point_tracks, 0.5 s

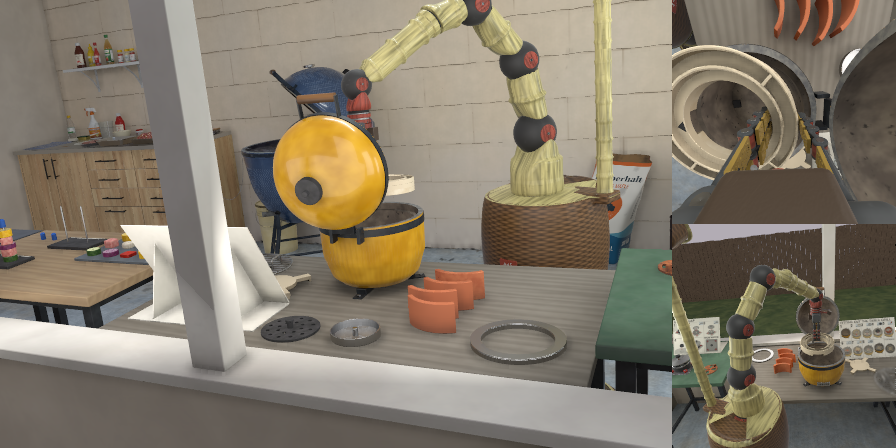R 79 -98 1850, 9 98 18, -46 20 -86, 42. Base. Camera 671, -11 -96 -25
0: (360.3, 143.1, 1.828)
1: (368.6, 185.3, 1.877)
2: (358.9, 188.8, 1.823)
base: (0.000, 0.000, 0.000)

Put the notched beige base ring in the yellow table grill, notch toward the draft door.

0: (353.7, 159.5, 1.845)
1: (361.3, 201.0, 1.890)
2: (353.5, 204.5, 1.845)
